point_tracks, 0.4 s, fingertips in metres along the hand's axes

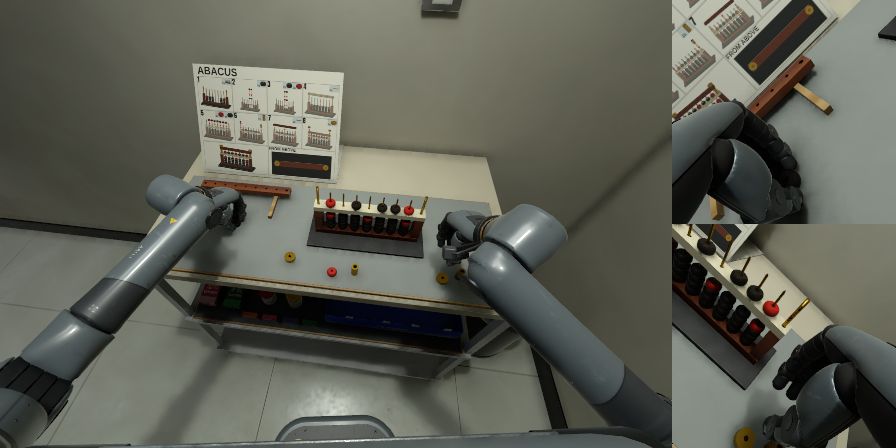R 232 54 608, 0 61 79, -2 -79 61, 27, tips 17 25 124, 25 68 125, 6 68 125, -13 40 66. L -263 -8 775, 0 61 79, -29 76 -58, 16, tips 17 -29 123, 25 -62 125, 6 -62 125, -13 -41 61. Camera 634, 0 -62 -79
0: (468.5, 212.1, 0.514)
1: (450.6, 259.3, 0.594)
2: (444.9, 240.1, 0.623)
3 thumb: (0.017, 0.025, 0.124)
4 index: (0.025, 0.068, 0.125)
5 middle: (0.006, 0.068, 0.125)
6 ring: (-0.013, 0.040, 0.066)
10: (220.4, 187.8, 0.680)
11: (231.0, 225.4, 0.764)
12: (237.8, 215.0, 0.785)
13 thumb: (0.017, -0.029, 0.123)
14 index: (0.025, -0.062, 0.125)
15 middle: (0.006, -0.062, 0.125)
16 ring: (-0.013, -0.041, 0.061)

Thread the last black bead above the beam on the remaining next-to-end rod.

0: (487.3, 229.8, 0.545)
1: (468.3, 272.4, 0.626)
2: (461.3, 253.4, 0.655)
4 index: (0.026, 0.068, 0.125)
10: (221.1, 189.4, 0.684)
11: (232.9, 224.5, 0.772)
12: (236.8, 218.6, 0.784)
13 thumb: (0.017, -0.035, 0.122)
14 index: (0.025, -0.060, 0.124)
15 middle: (0.006, -0.060, 0.124)
